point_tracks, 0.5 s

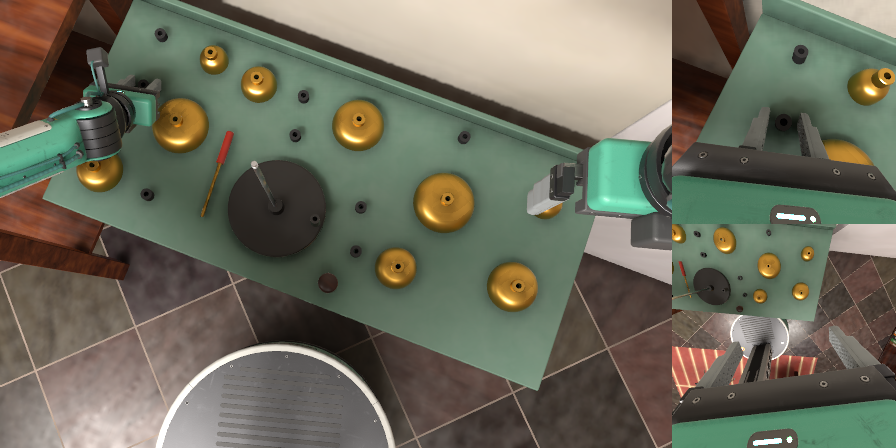R 235 -14 542, -1 15 99, 100 9 -1, 110. L -342 -248 1110, 9 -52 85, 99 16 -1, 36. Base. Camera 1081, 1 -14 -99
0: (683.1, 175.9, 0.423)
1: (531.0, 199.4, 0.542)
2: (680.7, 213.4, 0.541)
10: (115.9, 107.9, 1.008)
11: (157.8, 85.9, 1.110)
12: (126.7, 81.0, 1.110)
base: (0.000, 0.000, 0.000)

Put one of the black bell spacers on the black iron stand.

0: (683.1, 176.0, 0.423)
1: (531.0, 199.4, 0.542)
2: (680.7, 213.3, 0.541)
10: (116.0, 107.7, 1.007)
11: (147.9, 84.1, 1.109)
12: (136.8, 82.3, 1.109)
